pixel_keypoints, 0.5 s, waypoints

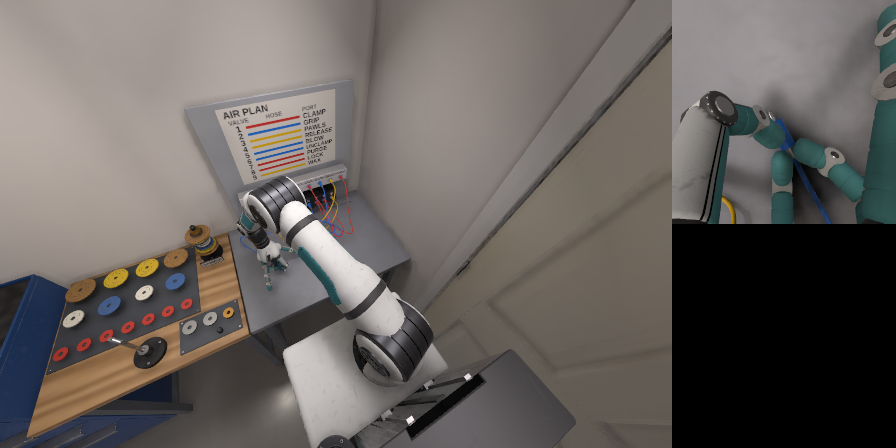R -238 192 977, 34 75 57, -79 -11 61, 13, tips 0 -13 130, 99 -32 140, 10 11 132, -10 11 132, -99 -32 140. Base. Camera 880, 0 -64 -77

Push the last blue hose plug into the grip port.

R429530477445560482442559474t500500500i495502503m497499498r502500499l504501502 B500500500
